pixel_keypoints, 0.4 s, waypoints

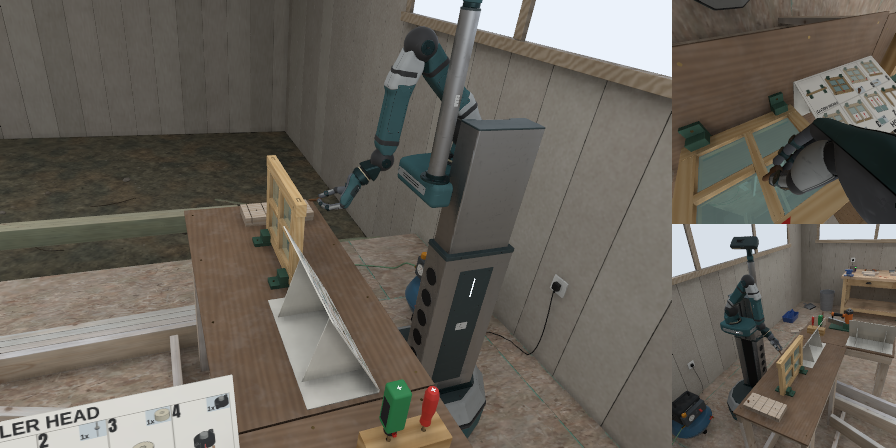R -45 -83 1529, -92 6 38, -7 94 -34, 7, tips 14 36 125, 22 60 126, 4 56 125. Base. Camera 929, 9 -87 -49

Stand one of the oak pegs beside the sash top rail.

R528464477491463431491471439t499509497i500495498m500495497 B500500500
